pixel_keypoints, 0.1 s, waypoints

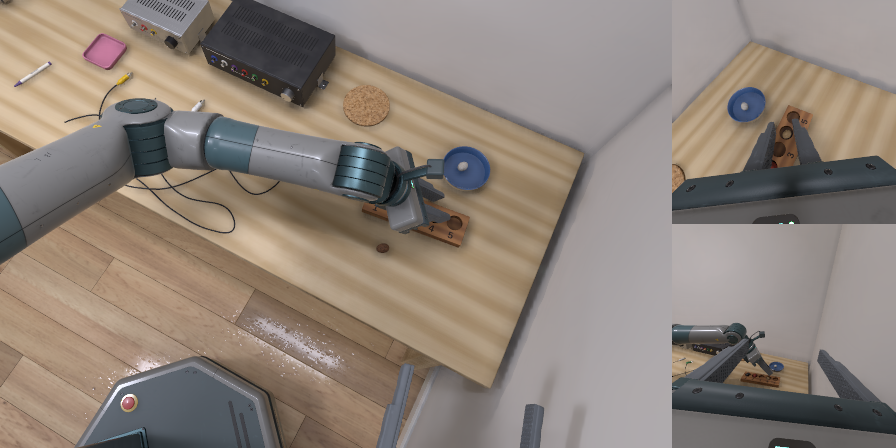R 142 184 507, 29 -88 38, 96 29 -8, 128. L 189 -32 871, 59 16 79, 17 93 -32, 31. Camera 883, -1 -32 -95

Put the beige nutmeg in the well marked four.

R608899500564723500699789500 L557439419597499420585427437
